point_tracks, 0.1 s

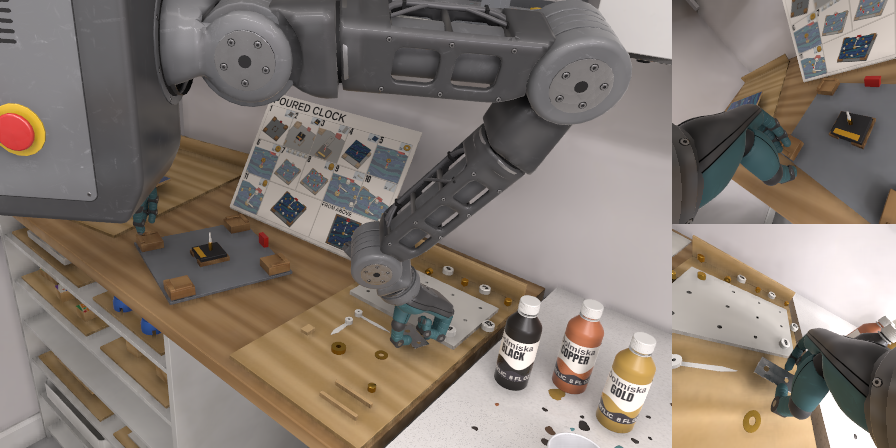R 135 197 954, -6 89 45, 91 -13 38, 13, tips 17 27 107, 17 65 107, 6 44 64, -10 41 57. L -375 -4 1133, -7 89 45, 2 45 -89, 30, tips 15 -24 124, 24 -69 125, 6 -69 125, -10 -40 66. Base. Camera 1522, 6 -89 -45
0: (426.1, 280.9, 0.900)
1: (408.3, 344.9, 0.948)
2: (425.3, 340.6, 0.960)
3: (0.017, 0.027, 0.107)
4: (0.017, 0.065, 0.107)
5: (0.006, 0.044, 0.064)
6: (-0.010, 0.041, 0.057)
10: (137.7, 163.3, 1.079)
11: (139.5, 226.7, 1.111)
12: (146.5, 215.3, 1.155)
13: (0.015, -0.024, 0.124)
14: (0.024, -0.069, 0.125)
15: (0.006, -0.069, 0.125)
16: (-0.010, -0.040, 0.066)
base: (0.000, 0.000, 0.000)

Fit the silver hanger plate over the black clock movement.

0: (410.9, 262.6, 0.908)
1: (397.2, 326.1, 0.958)
2: (407.0, 323.0, 0.967)
3: (0.018, 0.039, 0.102)
4: (0.019, 0.054, 0.102)
5: (0.006, 0.045, 0.062)
6: (-0.010, 0.042, 0.056)
10: (137.6, 163.3, 1.079)
11: (139.4, 226.7, 1.111)
12: (146.4, 215.3, 1.155)
16: (-0.010, -0.039, 0.066)
